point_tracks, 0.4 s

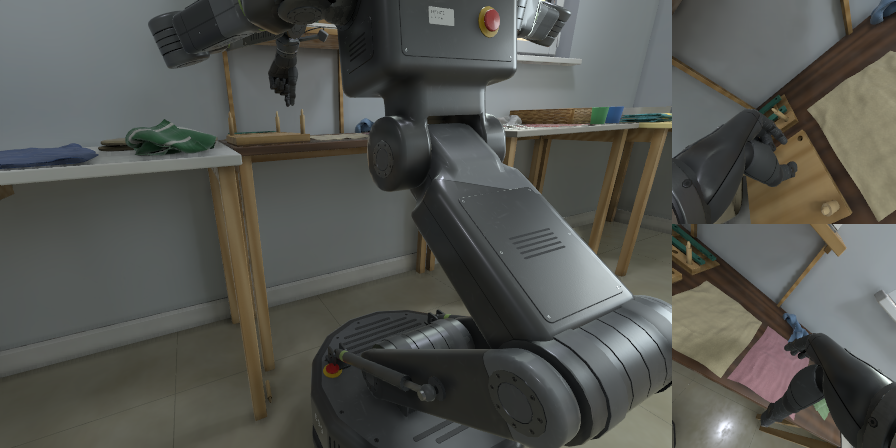R 241 -490 1010, 3 95 32, -42 -28 86, 96, tips 15 -12 123, 21 106 124, 4 106 125, -13 107 122, -28 104 102. L -145 -385 994, 4 95 31, 41 27 -87, 19, tips 15 -24 124, 15 -70 126, 6 -44 75, -10 -40 66, -22 -39 60. Base. Camera 848, -3 -95 -32
0: (412.4, 26.3, 0.972)
1: (422.7, 66.7, 0.960)
2: (399.8, 71.9, 1.060)
3: (0.015, -0.012, 0.123)
4: (0.021, 0.106, 0.124)
5: (0.004, 0.106, 0.125)
6: (-0.013, 0.107, 0.122)
7: (-0.028, 0.104, 0.102)
10: (285.7, 57.9, 0.957)
11: (290.7, 100.0, 0.978)
12: (287.2, 100.8, 1.011)
13: (0.015, -0.024, 0.124)
14: (0.015, -0.070, 0.126)
15: (0.006, -0.044, 0.075)
16: (-0.010, -0.040, 0.066)
17: (-0.022, -0.039, 0.060)
base: (0.000, 0.000, 0.000)

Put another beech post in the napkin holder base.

0: (412.5, 26.4, 0.972)
1: (422.7, 66.7, 0.960)
2: (399.9, 71.9, 1.060)
10: (277.6, 61.9, 1.018)
11: (282.4, 101.5, 1.039)
12: (279.4, 102.1, 1.073)
13: (0.015, -0.023, 0.124)
15: (0.006, -0.043, 0.075)
17: (-0.021, -0.039, 0.059)
